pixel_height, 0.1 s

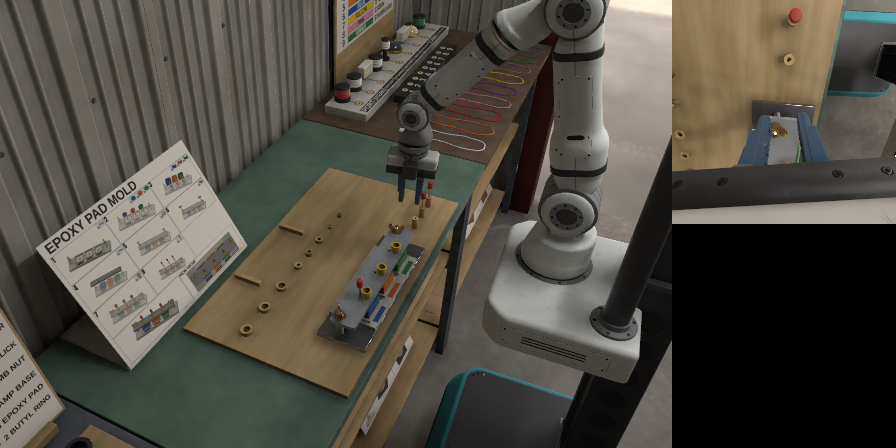R 169 846 1154, 0 100 -1, 96 0 -27, 27. Base. Camera 986, 0 63 78, 100 0 0

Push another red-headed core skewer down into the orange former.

R416185137501500500500 B500500500
